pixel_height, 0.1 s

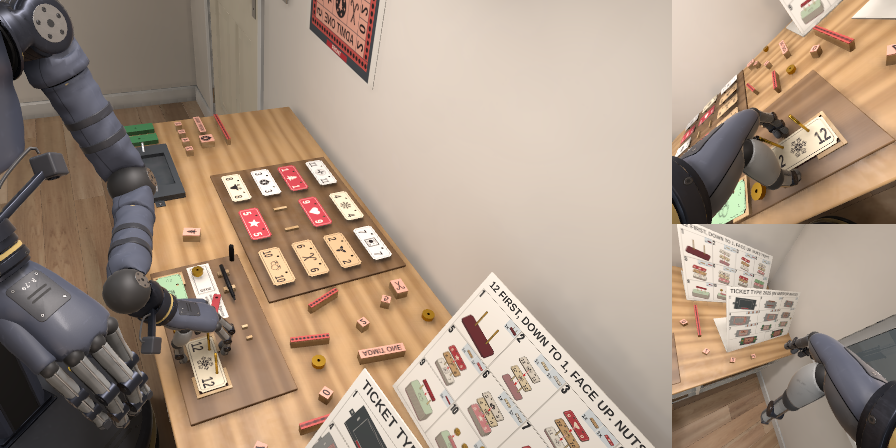R -201 475 314, 0 100 0, 92 0 -39, 96, tips 15 -12 123, 21 106 124, 4 106 125, -13 107 122, -28 104 102. L -172 855 622, 2 100 2, -92 2 -40, 60, tips 15 -9 124, 24 -84 125, 7 -84 126, -10 -41 64, -22 -40 58. Base. Camera 882, 6 64 77, 100 -10 0

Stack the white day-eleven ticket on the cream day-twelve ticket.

R090370407 L202347041t500500500i500500500m500500500r500500502l500500501 B500500500
